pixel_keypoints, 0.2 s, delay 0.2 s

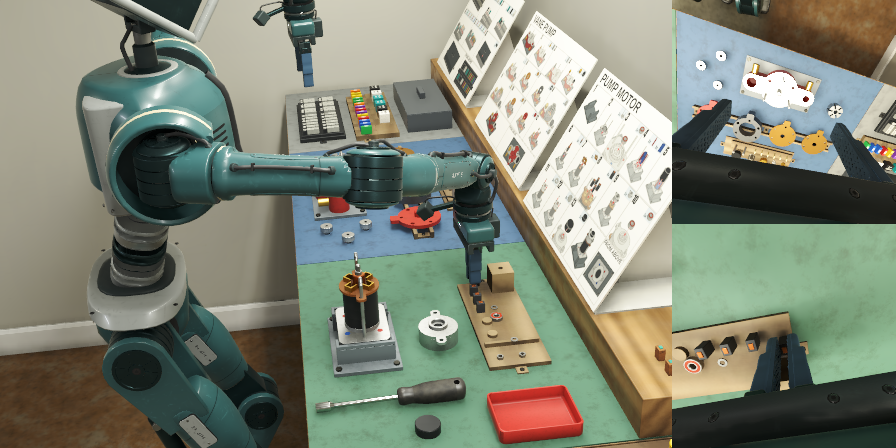R 252 92 1588, 8 89 45, -12 -44 89, 9. L -67 -325 1868, 8 89 45, -15 -43 89, 110. Base. Camera 845, -8 -89 -45

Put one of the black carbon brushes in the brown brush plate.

R632465489635559491631550488 L463191500 B500500500
